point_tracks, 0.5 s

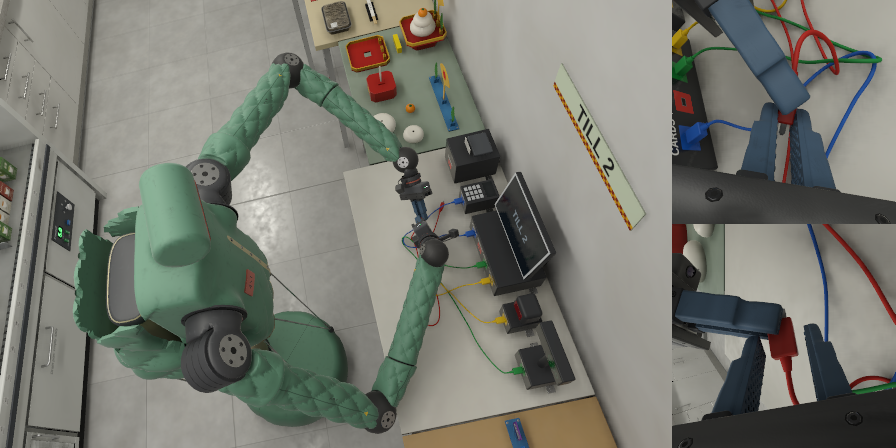R 295 -1 1684, -4 -44 90, 55 74 39, 32. L 301 -24 1694, 31 93 21, -60 2 80, 12. Base. Camera 2468, -15 -45 -88
0: (427.2, 239.0, 1.576)
1: (416.4, 217.1, 1.674)
2: (423.7, 228.1, 1.694)
10: (411.7, 183.5, 1.669)
11: (418.0, 216.1, 1.707)
12: (424.7, 215.8, 1.682)
base: (0.000, 0.000, 0.000)

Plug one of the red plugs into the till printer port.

0: (427.1, 238.9, 1.576)
1: (418.7, 220.4, 1.680)
2: (421.5, 224.7, 1.688)
10: (411.7, 183.5, 1.669)
11: (416.3, 216.2, 1.714)
12: (426.6, 215.8, 1.675)
